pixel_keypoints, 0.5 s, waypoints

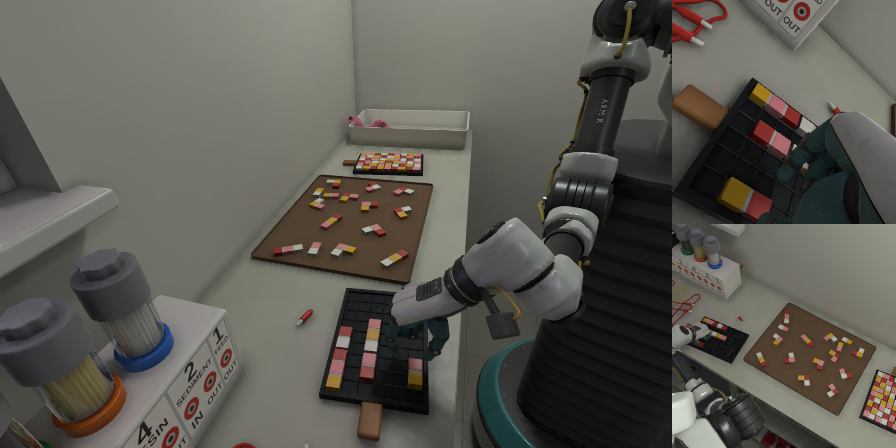R 121 200 562, 4 84 53, -98 -8 20, 17, tips 15 24 125, 15 70 126, 6 43 73, -10 41 64, -22 39 58. Base. Camera 526, -7 -84 -53

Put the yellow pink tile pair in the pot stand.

R521488751526575706509563726t500498500i500502500m500500501r500499502l500500501 B500500500
